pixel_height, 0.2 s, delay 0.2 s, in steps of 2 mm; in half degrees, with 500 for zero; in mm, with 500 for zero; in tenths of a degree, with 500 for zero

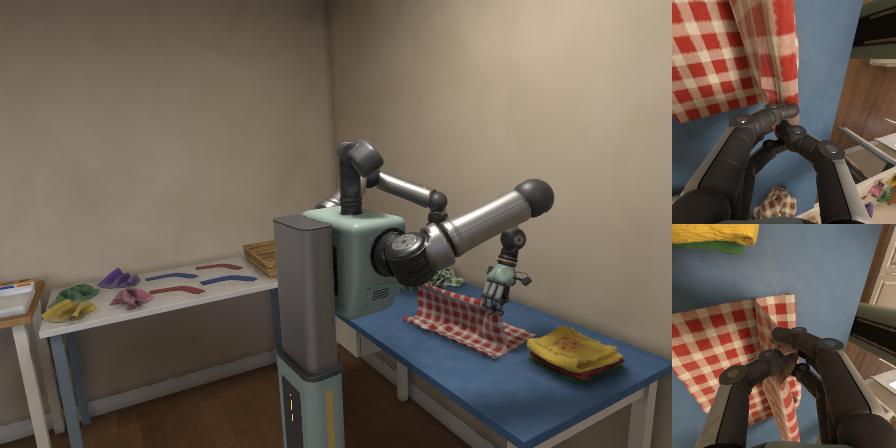R 482 582 1326, -29 94 -18, -77 -34 -54, 0, tips 0 -2 140, 23 -3 141, 0 15 148, -23 2 144. L 303 560 1602, -30 94 -18, -85 -34 -39, 0, tips 0 -1 141, 23 7 142, 0 -13 149, -23 4 142. Base. Camera 1559, -1 21 98, 100 5 0

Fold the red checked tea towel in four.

R486300509499500502500t500513493i500499500m500482493r500495497 L413268521496507502500t500487491i500499500m500521492r500502499 B500500500
